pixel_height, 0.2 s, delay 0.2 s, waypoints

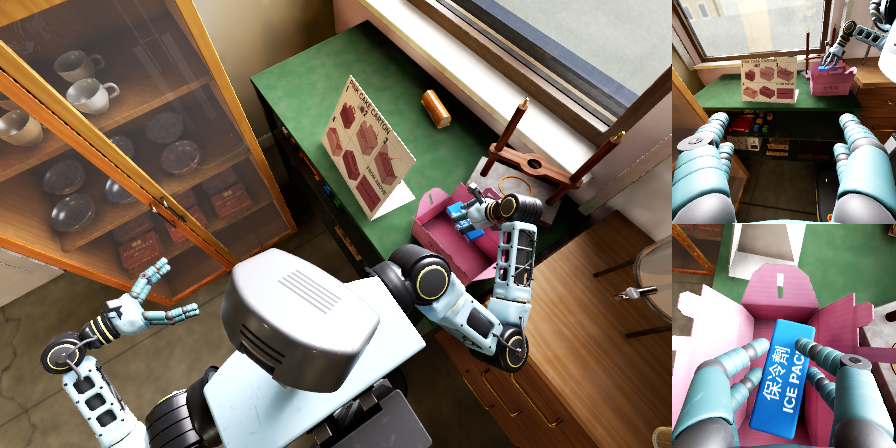R 303 882 428, -29 88 38, 78 -1 62, 25, tips 19 -23 129, 19 19 129, -19 32 131, -19 -31 131. L -420 701 182, 71 32 63, 63 11 -77, 112, tips 19 66 131, 19 -66 131, -19 -66 131, -19 66 131. Base. Camera 1065, -7 90 43, 100 8 0

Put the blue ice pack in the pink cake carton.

R455231100507495500499i500500499m500488498r500512498 L176288364500499499500 B500500500
